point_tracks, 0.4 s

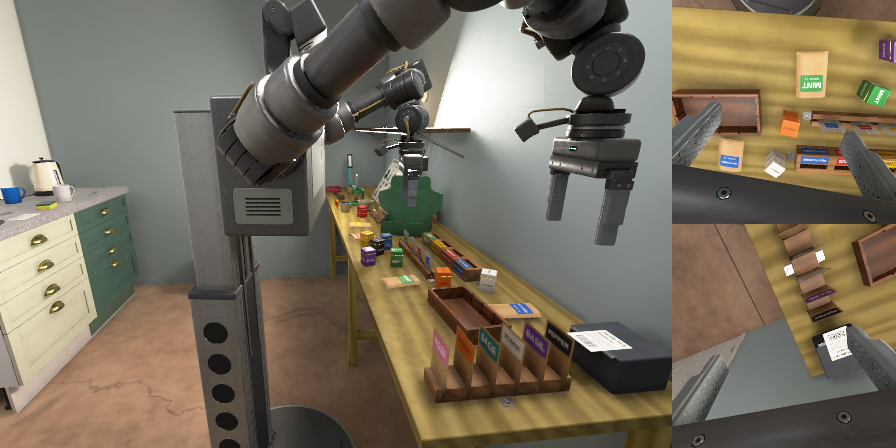R 351 -1 494, 1 96 28, 7 -28 96, 110. L 200 -70 936, 1 96 28, 7 -28 96, 110. Base. Camera 483, -1 -96 -28
0: (592.4, 137.2, 0.461)
1: (607.4, 236.1, 0.432)
2: (551.6, 211.3, 0.556)
10: (409.7, 153.2, 0.903)
11: (404.5, 193.0, 0.999)
12: (411.1, 202.6, 0.874)
base: (0.000, 0.000, 0.000)

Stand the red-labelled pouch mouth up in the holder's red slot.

0: (592.1, 137.4, 0.460)
1: (607.1, 236.7, 0.431)
2: (551.3, 211.6, 0.555)
10: (409.8, 153.0, 0.902)
11: (404.6, 192.8, 0.997)
12: (411.2, 202.4, 0.873)
base: (0.000, 0.000, 0.109)
